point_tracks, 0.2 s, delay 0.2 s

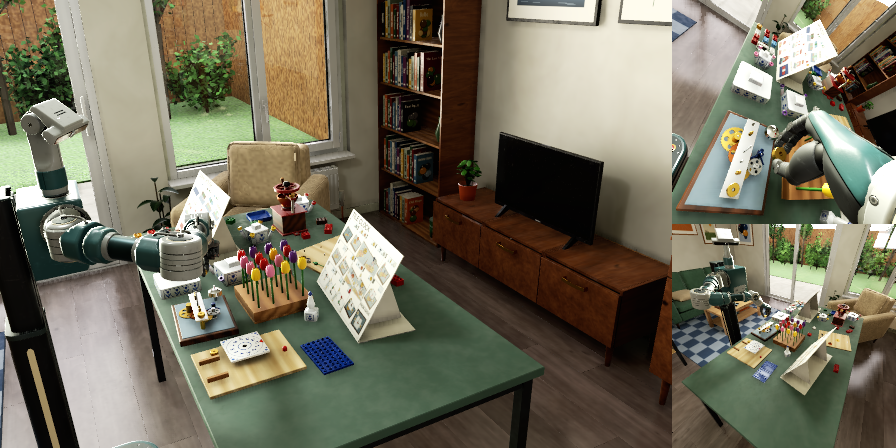R -413 143 1864, 3 92 39, -12 -38 92, 14, tips 15 30 124, 24 60 126, 6 60 125, -10 43 56, -22 42 51. Base. Camera 1787, -4 -92 -38
0: (197.9, 233.8, 1.818)
1: (201.9, 271.5, 1.848)
2: (202.8, 266.6, 1.880)
3: (0.015, 0.030, 0.124)
4: (0.024, 0.060, 0.126)
5: (0.006, 0.060, 0.125)
6: (-0.010, 0.043, 0.056)
7: (-0.022, 0.042, 0.051)
base: (0.000, 0.000, 0.000)

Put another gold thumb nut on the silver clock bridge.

0: (186.8, 235.7, 1.900)
1: (189.8, 270.8, 1.938)
2: (192.1, 268.0, 1.956)
3: (0.016, 0.041, 0.121)
4: (0.023, 0.054, 0.124)
5: (0.006, 0.055, 0.123)
7: (-0.021, 0.042, 0.051)
